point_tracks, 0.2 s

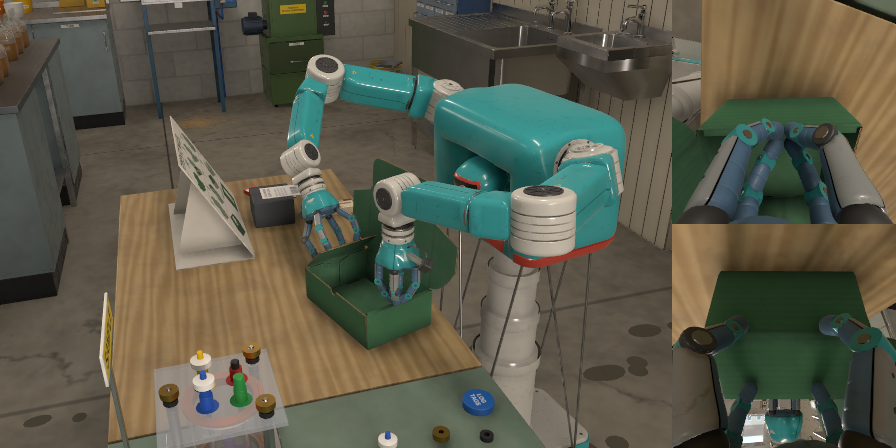R -1 49 1465, 37 91 -18, 87 -41 -28, 86, tips 0 -50 124, 50 0 123, 0 49 123, -48 0 123. L 118 141 1298, 2 91 41, -24 41 -88, 5, tips 0 9 123, 9 0 123, 0 -9 123, -9 0 124. Base. Camera 777, -3 -90 -43
0: (314.7, 195.7, 1.486)
1: (313.7, 255.0, 1.480)
2: (355.9, 235.8, 1.450)
3: (0.000, -0.050, 0.124)
4: (0.050, 0.000, 0.123)
5: (0.000, 0.049, 0.123)
6: (-0.048, 0.000, 0.123)
10: (396.8, 239.9, 1.248)
11: (394.9, 299.0, 1.287)
12: (397.0, 292.4, 1.309)
13: (0.000, 0.009, 0.123)
14: (0.009, 0.000, 0.123)
15: (0.000, -0.009, 0.123)
16: (-0.009, 0.000, 0.124)
base: (0.000, 0.000, 0.000)

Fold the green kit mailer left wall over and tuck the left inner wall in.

0: (319.9, 203.1, 1.473)
1: (316.1, 262.7, 1.478)
2: (360.4, 246.5, 1.447)
4: (0.050, 0.000, 0.122)
5: (0.000, 0.051, 0.124)
6: (-0.052, 0.000, 0.123)
10: (397.0, 244.4, 1.254)
11: (395.3, 303.0, 1.293)
12: (397.4, 296.3, 1.315)
13: (0.000, 0.010, 0.123)
14: (0.023, 0.000, 0.129)
15: (0.000, -0.009, 0.122)
16: (-0.009, 0.000, 0.123)
